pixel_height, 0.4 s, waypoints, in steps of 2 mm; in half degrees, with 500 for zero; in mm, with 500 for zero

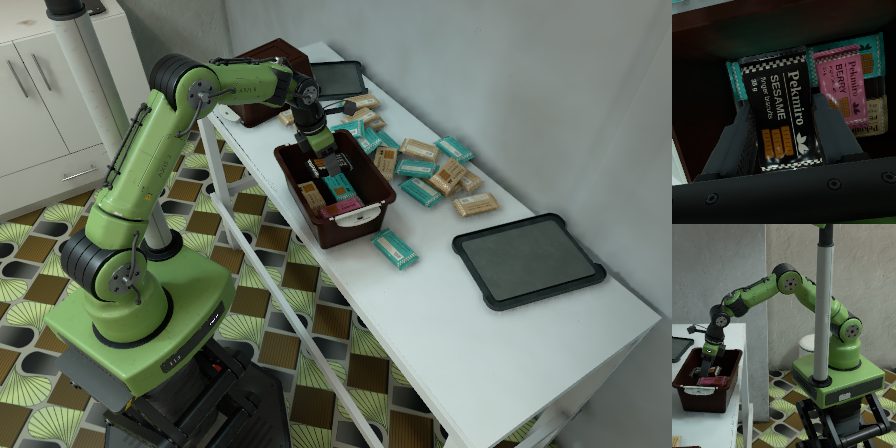R -21 775 899, 26 96 12, 41 0 -91, 51. Camera 1719, 0 74 67, 100 1 0

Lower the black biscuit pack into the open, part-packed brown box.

R326176442500500500498
